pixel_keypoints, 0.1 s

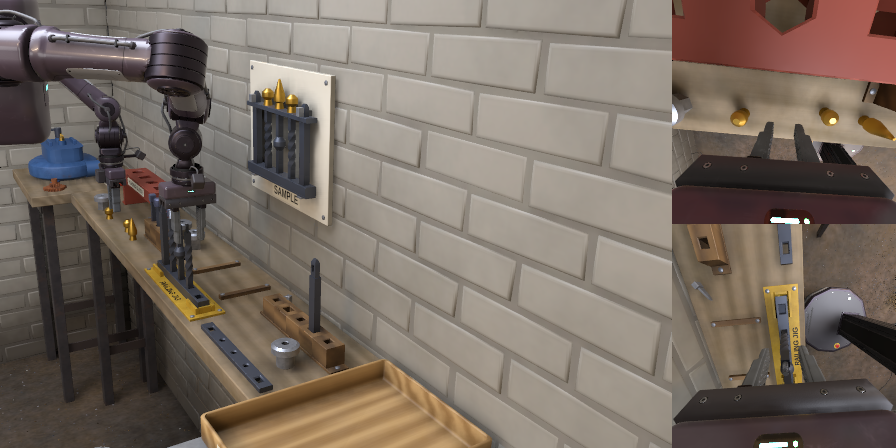R -318 25 1445, -4 95 32, -85 14 -51, 41. L -650 -52 1959, -3 95 31, 54 28 -79, 29. Base. Camera 1458, 3 -95 -31

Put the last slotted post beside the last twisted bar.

R358435482373513483347519482 L277413500 B500500500
